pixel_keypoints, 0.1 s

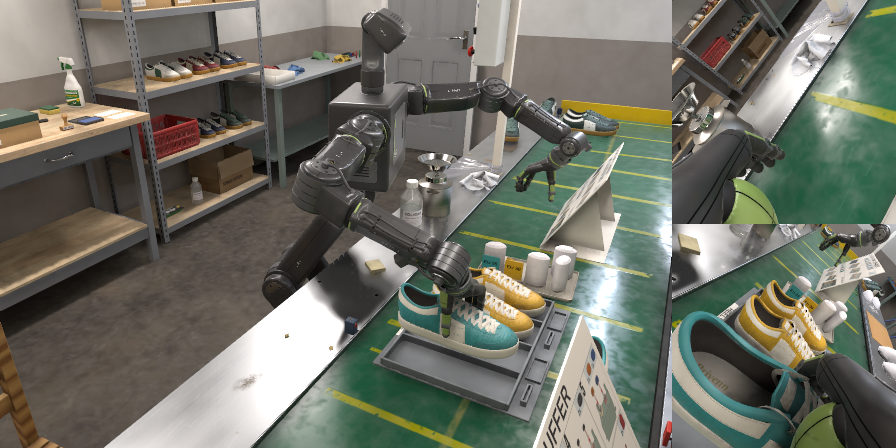R 251 203 1165, 3 90 44, 51 -39 77, 76, tips 15 2 125, 21 93 125, 4 94 125, -13 95 122, -27 91 109. L 666 -103 1813, -2 91 42, 55 36 -75, 94, tips 15 7 124, 21 -101 126, 4 -101 125, -13 -102 121, -28 -99 105. Base. Camera 837, -1 -90 -43

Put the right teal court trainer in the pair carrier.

R619571503608659508622628498t501547492i499476499m500486499r501494500l500498501 L705400500714461498684443502t500500500i500500500m500499500r500500501 B500500500
